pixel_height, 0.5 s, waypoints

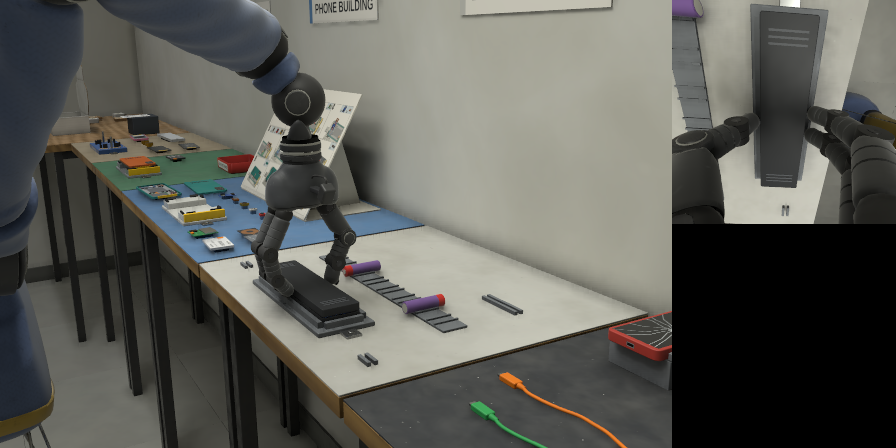R -57 358 1054, 0 100 0, -90 0 -44, 58, tips 0 -43 177, 15 38 178, -15 38 178. Base. Camera 402, -1 25 97, 100 3 0

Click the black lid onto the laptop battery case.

R309267056500500500505t500498500i500503500m500503500 B500500500
